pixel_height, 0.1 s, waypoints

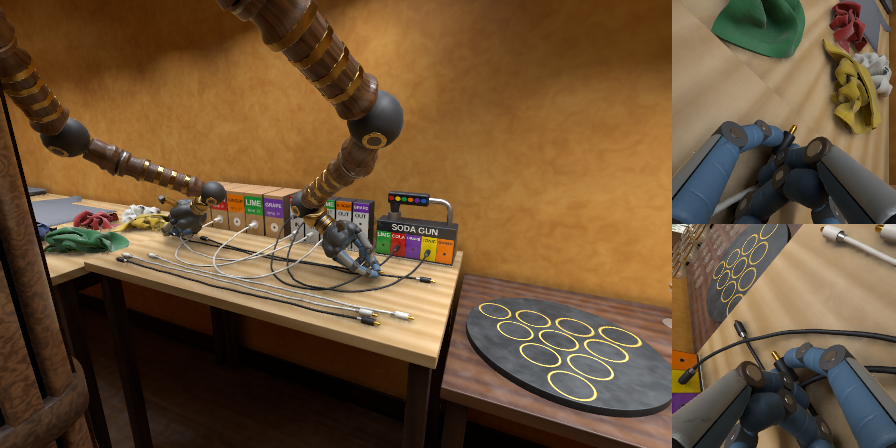R 111 400 878, 72 59 -36, -53 80 27, 0, tips 0 21 145, 16 -2 178, 0 -25 105, -14 3 177. L -623 400 1225, -73 60 33, -55 -80 24, 0, tips 0 -21 145, 15 0 177, 0 25 105, -15 0 178. Base. Camera 429, 0 29 96, 100 -1 0

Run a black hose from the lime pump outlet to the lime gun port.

R369261071501500501500t500506493i485502491m500499507r517499490 L162225062500500500500t500494493i481500488m500500506r519499488 B500500500
